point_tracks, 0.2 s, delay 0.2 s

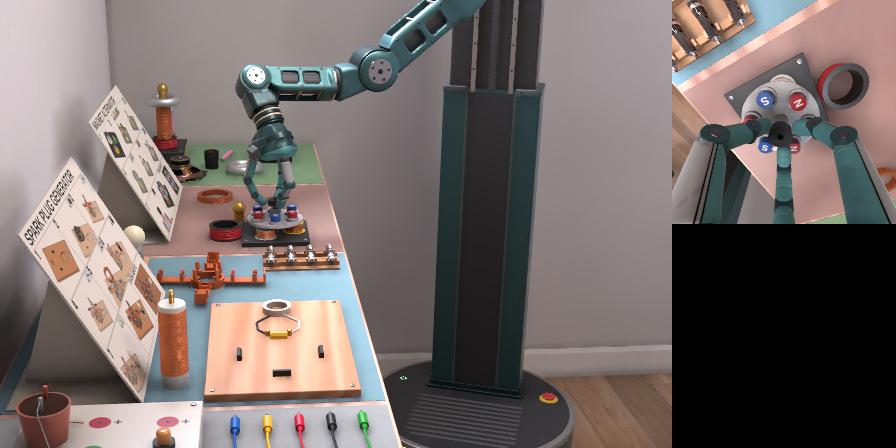R -132 -53 2023, -2 95 32, -63 -26 73, 30, tips 0 -26 152, 18 10 151, -20 12 151. Base. Camera 1470, 1 -95 -31
0: (271.9, 141.6, 1.985)
1: (279.0, 200.5, 2.005)
2: (265.2, 194.7, 2.041)
3: (0.000, -0.026, 0.152)
4: (0.018, 0.010, 0.151)
5: (-0.020, 0.012, 0.151)
base: (0.000, 0.000, 0.000)

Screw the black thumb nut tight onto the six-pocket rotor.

0: (272.4, 141.5, 1.985)
1: (274.2, 198.8, 2.014)
2: (271.5, 196.1, 2.032)
3: (0.000, -0.003, 0.142)
4: (-0.009, -0.005, 0.134)
5: (0.006, -0.003, 0.135)
